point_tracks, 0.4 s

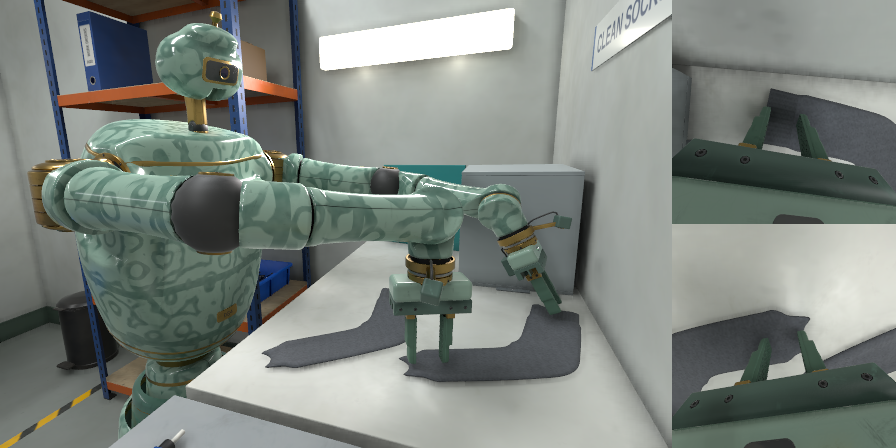R 140 196 575, 3 98 21, -100 3 -1, 38. L 418 152 727, 45 89 -11, -52 17 -83, 38. Base. Camera 1137, -3 -98 -20
0: (428.6, 276.9, 0.550)
1: (445.7, 351.1, 0.575)
2: (407.8, 352.4, 0.575)
10: (520.8, 246.1, 0.740)
11: (551.4, 307.2, 0.703)
12: (552.8, 296.9, 0.751)
base: (0.000, 0.000, 0.000)

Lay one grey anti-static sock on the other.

0: (430.5, 286.6, 0.554)
1: (444.5, 360.0, 0.579)
2: (414.2, 361.3, 0.578)
10: (519.0, 254.1, 0.740)
11: (550.0, 313.5, 0.712)
12: (550.9, 306.5, 0.743)
